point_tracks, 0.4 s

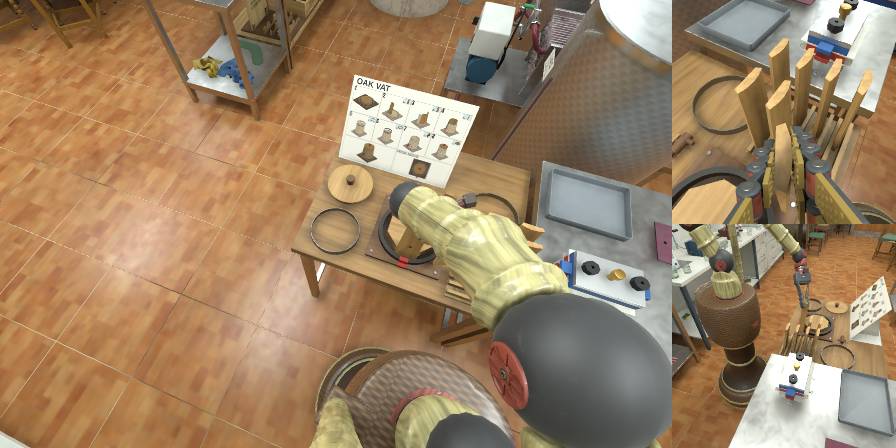R 341 28 807, 70 26 67, 17 85 -51, 14. Base. Camera 1759, 0 -44 -90
0: (444.4, 221.4, 0.726)
1: (463.0, 228.1, 0.815)
2: (468.0, 239.1, 0.798)
base: (0.000, 0.000, 0.000)

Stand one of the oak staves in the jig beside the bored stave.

0: (430.5, 223.5, 0.726)
1: (447.8, 225.6, 0.820)
2: (452.1, 231.7, 0.811)
